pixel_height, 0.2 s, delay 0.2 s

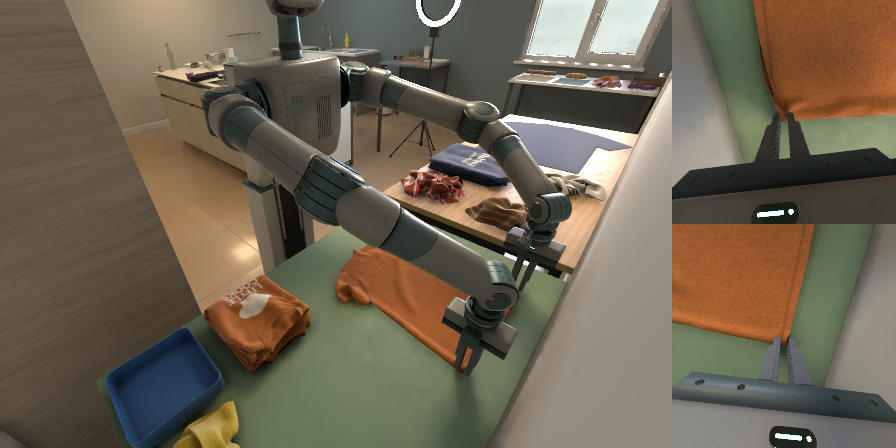R 267 677 392, 0 100 0, 72 0 -70, 14. L 504 677 637, 0 100 0, -71 0 70, 14. Base. Camera 699, -2 57 82, 100 4 0

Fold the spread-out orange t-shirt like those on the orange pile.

R470369023494500494500 L523285023495499494500 B500500500
